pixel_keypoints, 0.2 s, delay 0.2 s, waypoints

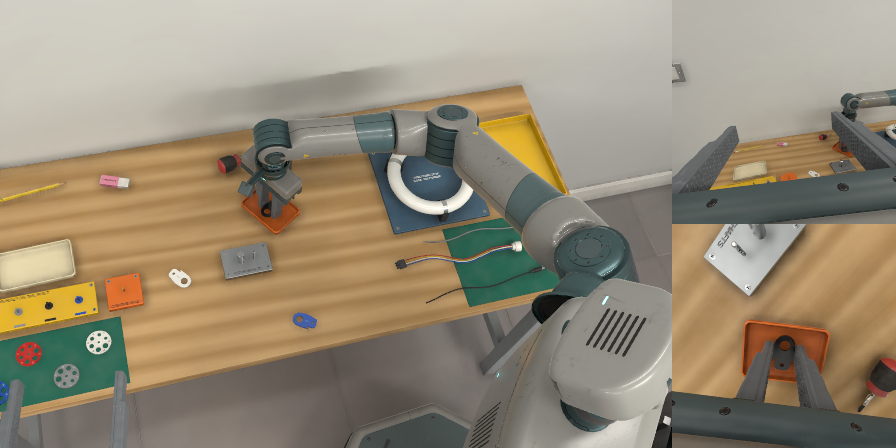R -144 -38 1654, -10 45 89, -74 -63 24, 29. L -364 221 1031, -9 -82 56, 100 -8 5, 128. Camera 2284, 10 -45 -89

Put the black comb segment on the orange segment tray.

R435432500443485499424460501 L224865500
